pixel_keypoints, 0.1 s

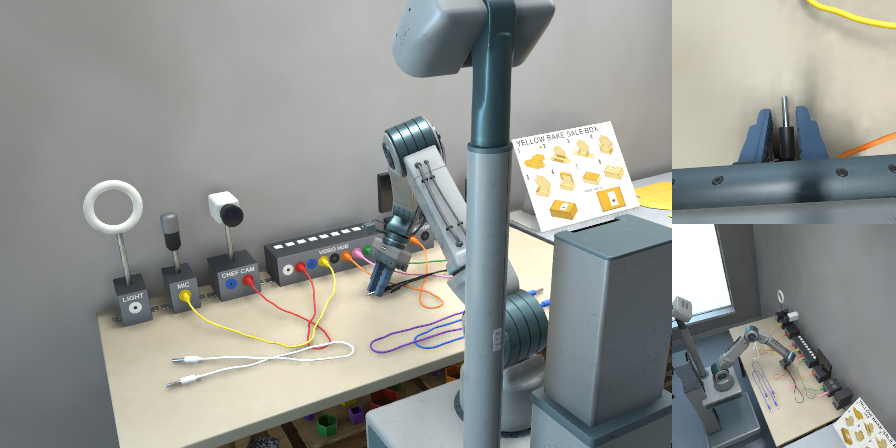R 101 165 1503, -36 93 10, -49 -28 83, 22. Base. Camera 703, -6 -93 -35

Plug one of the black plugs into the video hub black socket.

R560530504548599505539590505 B500500500
